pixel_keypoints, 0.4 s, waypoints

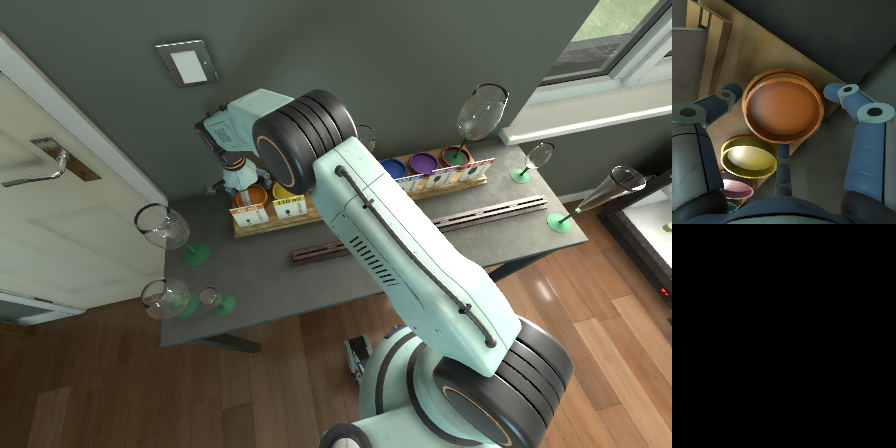R -256 -84 814, 0 48 88, -24 -85 46, 101, tips 0 -59 147, 51 28 147, -51 28 147. Base. Head -14 62. Camera 717, 0 -47 -88

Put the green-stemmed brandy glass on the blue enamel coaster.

R372366275393452295391391319t500494500i506504500m494504499 B500500500 E501500
